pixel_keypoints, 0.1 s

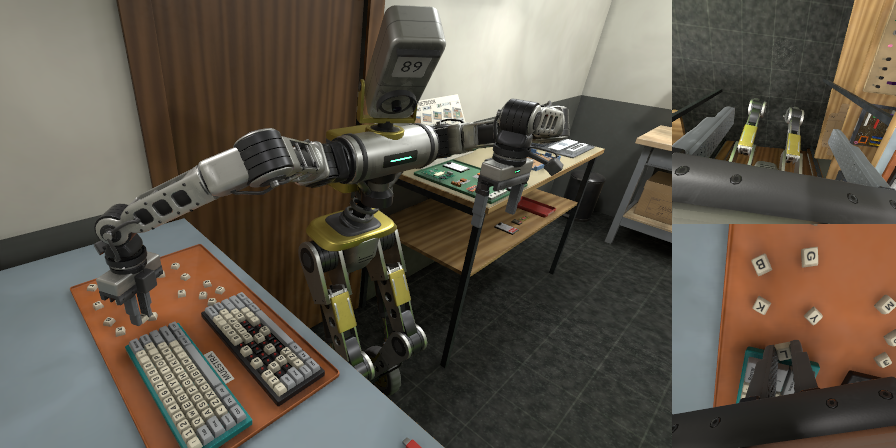R -396 185 811, -4 88 47, 34 -43 84, 17. L 342 -21 861, -4 88 47, -82 24 -52, 110. Base. Camera 619, 4 -88 -47

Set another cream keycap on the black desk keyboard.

R307560503311639508324627498 L670405500 B500500500
